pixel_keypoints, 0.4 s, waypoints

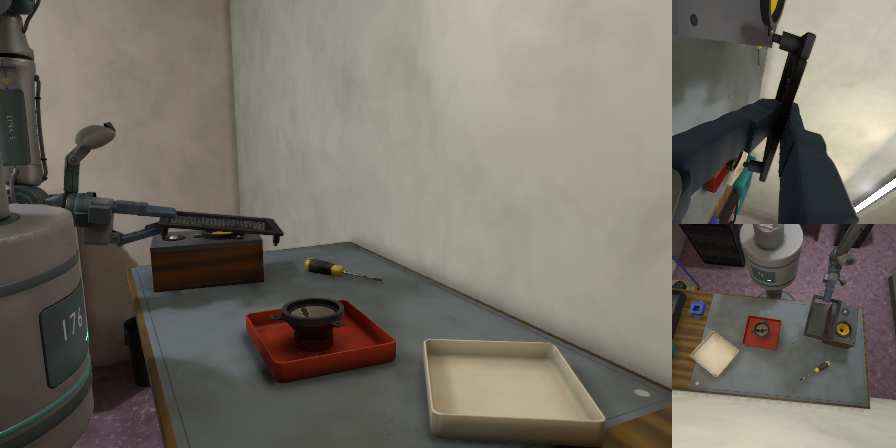R -317 -13 1008, 96 8 26, 12 -98 -16, 6. Base. Camera 1140, -2 -98 -19

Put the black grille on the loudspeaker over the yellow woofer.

R258468570321479569321464570 B500500500
